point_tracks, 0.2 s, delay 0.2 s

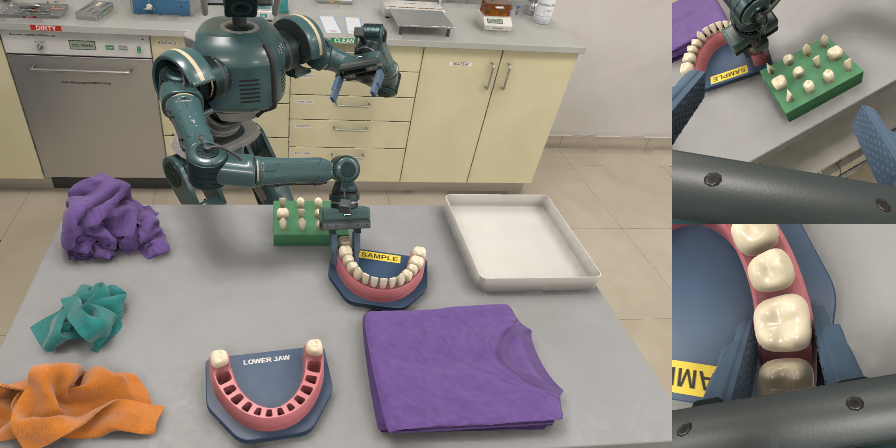R 21 81 1239, 2 99 14, -97 5 -22, 39. L 45 -336 1380, -27 87 -41, -84 -1 54, 110. Base. Camera 870, 8 -78 -62
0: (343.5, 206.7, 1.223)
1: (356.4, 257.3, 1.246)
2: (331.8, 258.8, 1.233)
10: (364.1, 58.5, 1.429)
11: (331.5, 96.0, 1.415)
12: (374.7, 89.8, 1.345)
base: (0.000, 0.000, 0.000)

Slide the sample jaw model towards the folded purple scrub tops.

0: (362.2, 204.0, 1.228)
1: (369.5, 254.7, 1.246)
2: (360.7, 255.7, 1.241)
10: (364.4, 58.5, 1.430)
11: (331.8, 96.0, 1.416)
12: (375.0, 89.8, 1.346)
